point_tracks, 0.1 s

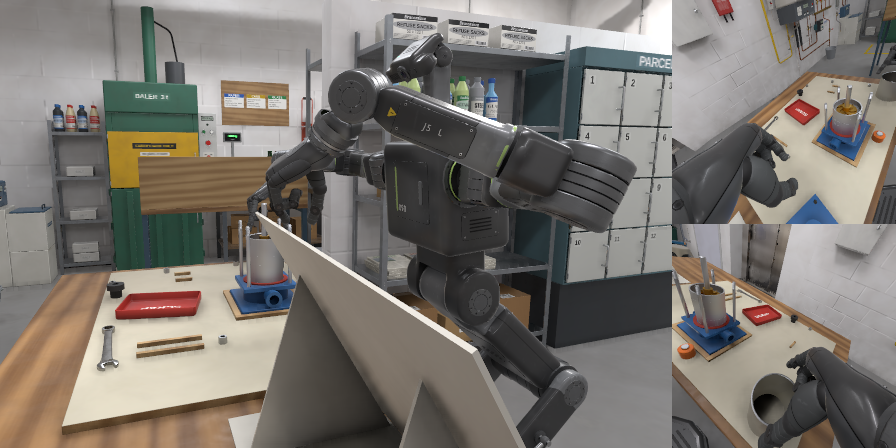R -187 8 1299, 17 97 -14, -80 5 -59, 71, tips 15 -12 123, 15 104 124, 6 44 74, -10 40 66, -21 40 59. L -60 -13 757, 5 87 48, 99 3 -15, 15, tips 15 -25 124, 15 -69 126, 6 -43 74, -10 -40 66, -21 -39 60. Base. Camera 343, 1 -99 -16
0: (260.2, 183.6, 1.316)
1: (281.1, 224.9, 1.326)
2: (251.6, 226.7, 1.272)
3: (0.015, -0.012, 0.123)
4: (0.015, 0.104, 0.124)
5: (0.006, 0.044, 0.074)
6: (-0.010, 0.040, 0.066)
7: (-0.021, 0.040, 0.059)
10: (290.6, 143.2, 0.699)
11: (308.2, 215.4, 0.754)
12: (286.6, 214.8, 0.760)
13: (0.015, -0.025, 0.124)
14: (0.015, -0.069, 0.126)
15: (0.006, -0.043, 0.074)
16: (-0.010, -0.040, 0.066)
17: (-0.021, -0.039, 0.060)
base: (0.000, 0.000, 0.000)

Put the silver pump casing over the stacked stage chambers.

0: (260.3, 191.0, 1.320)
1: (281.3, 232.2, 1.329)
2: (251.6, 234.3, 1.275)
3: (0.014, -0.013, 0.123)
4: (0.015, 0.105, 0.124)
10: (290.5, 143.2, 0.699)
11: (308.2, 215.4, 0.754)
12: (286.5, 214.7, 0.760)
13: (0.014, -0.025, 0.124)
